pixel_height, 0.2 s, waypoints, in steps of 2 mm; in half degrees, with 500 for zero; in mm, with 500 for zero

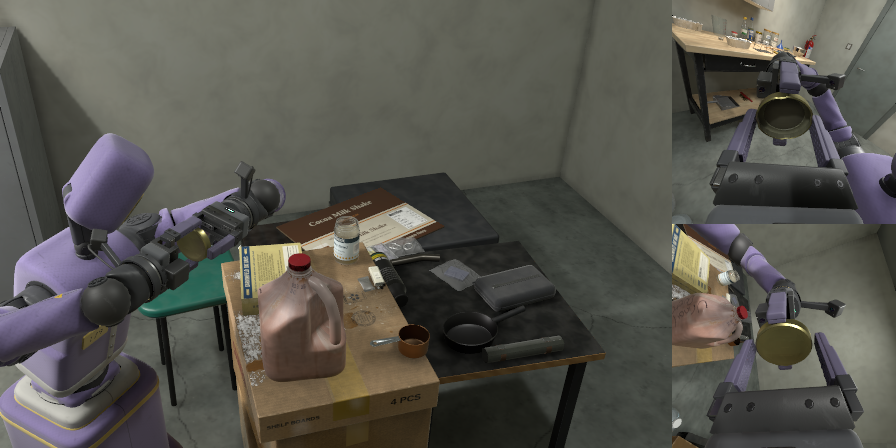R -219 608 899, 48 6 87, 16 -99 -2, 68. L -213 611 911, -50 -5 -87, -85 -16 50, 60. Camera 1622, 0 53 84, 100 -1 0

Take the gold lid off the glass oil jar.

R190244507500500500500 L195241505500500500490
